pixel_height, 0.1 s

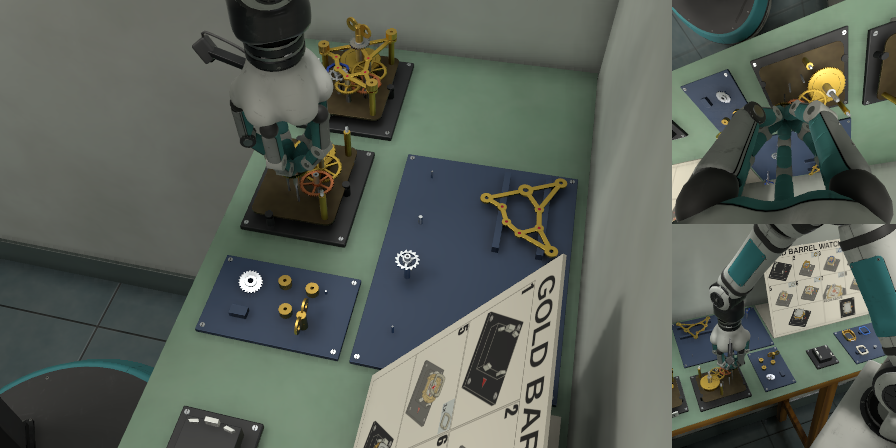R -89 617 590, 0 100 0, 100 0 5, 3, tips 0 -9 146, 10 -3 145, 6 8 145, -5 8 145, -9 -2 145. Base. Camera 711, -5 78 62, 100 6 0

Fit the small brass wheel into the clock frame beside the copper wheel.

R291160091500500500497t500503499i496501498m496494497r502497498l506502496 B500500500
